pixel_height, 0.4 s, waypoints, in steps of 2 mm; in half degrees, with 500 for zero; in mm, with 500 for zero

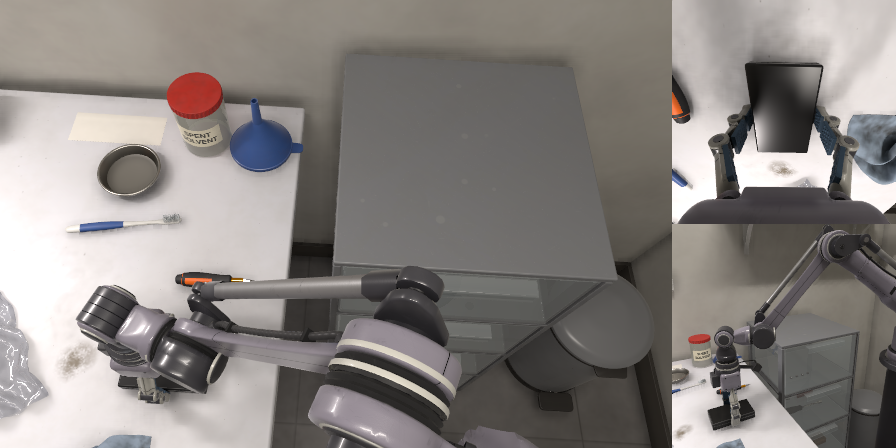R -223 768 165, -1 100 0, -5 0 -100, 77. Camera 1525, 3 89 46, 100 -3 0

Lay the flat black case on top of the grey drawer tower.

R156354405500500500490
